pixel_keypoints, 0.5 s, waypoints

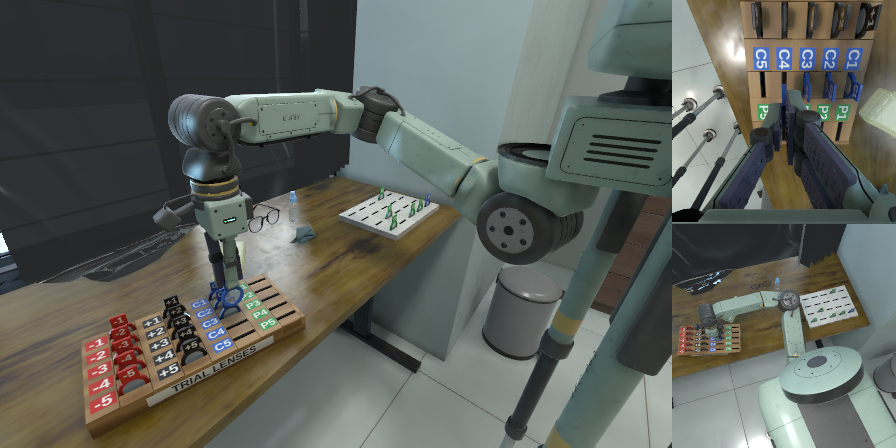R -176 87 520, -2 90 44, -61 -36 70, 3. Base. Camera 451, 2 -90 -44

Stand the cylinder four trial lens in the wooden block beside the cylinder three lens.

R387513536398609537395601529 B500500500
